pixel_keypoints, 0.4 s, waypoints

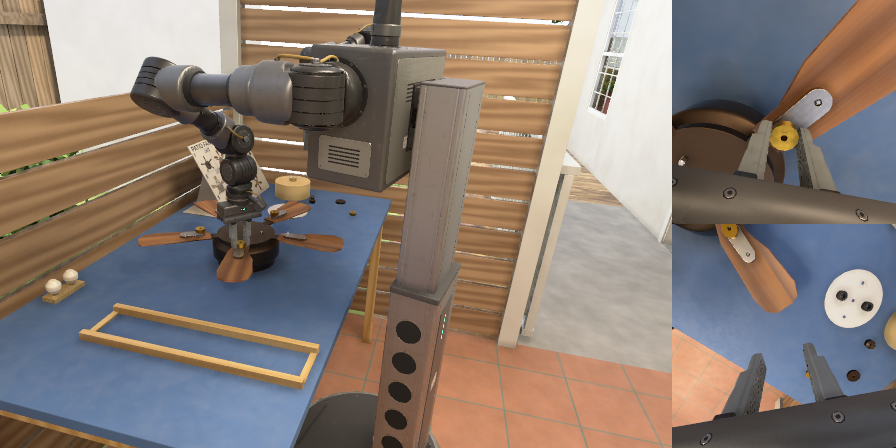R -87 -260 1559, -6 92 39, -59 -35 73, 40. L -265 51 1261, -6 92 39, -78 20 -59, 27. Base. Camera 1436, 6 -92 -39

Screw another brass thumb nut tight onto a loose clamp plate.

R475333500 L403465499399523515410528484 B500500500
